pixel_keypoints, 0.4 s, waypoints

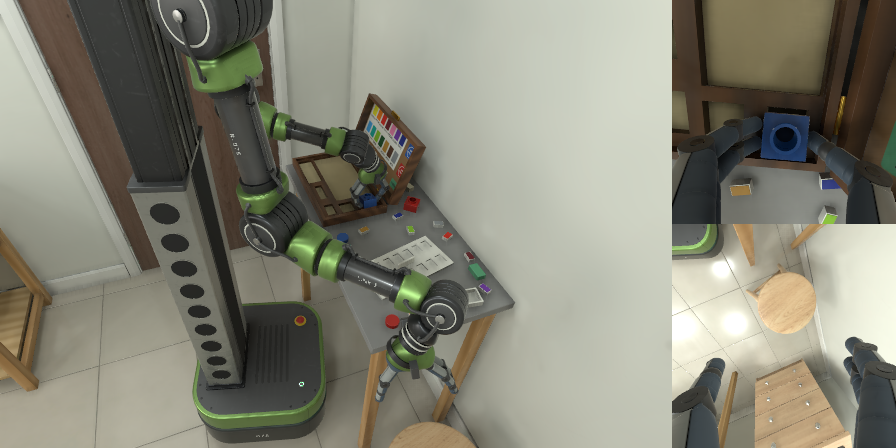R 161 335 835, 20 80 56, 98 -20 -6, 126, tips 0 -75 146, 12 74 147, -12 74 147. L 105 -79 1348, -6 68 73, 94 -20 27, 46, tips 0 31 144, 12 -32 146, -12 -31 146. Base. Camera 1700, 2 -73 -68

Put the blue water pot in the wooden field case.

R572689500543754500613735500t500500500i500500500m500500500 L536419499542459501520465498t500508502i500497500m500495501 B500500500
